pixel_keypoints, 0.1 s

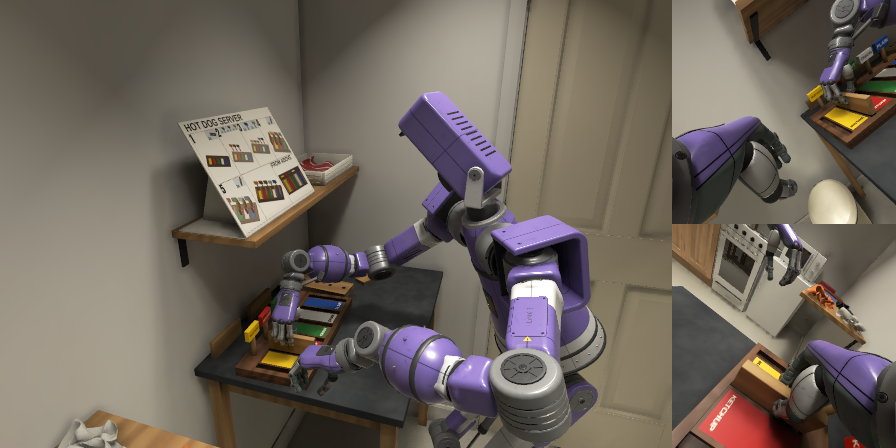R -129 329 1213, 2 95 32, -26 31 -91, 11, tips 15 31 124, 22 57 126, 4 58 125, -13 56 122. L -50 353 935, -22 87 43, 89 36 -29, 25, tips 15 -27 124, 21 -67 125, 4 -67 126, -13 -67 122. Base. Camera 792, -2 -94 -34

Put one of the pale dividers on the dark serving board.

R452617501455669497453676505t499518494i498488496m500498499r501497499 L487677500486746499466730501t500500500i500501500m500500500 B500500500
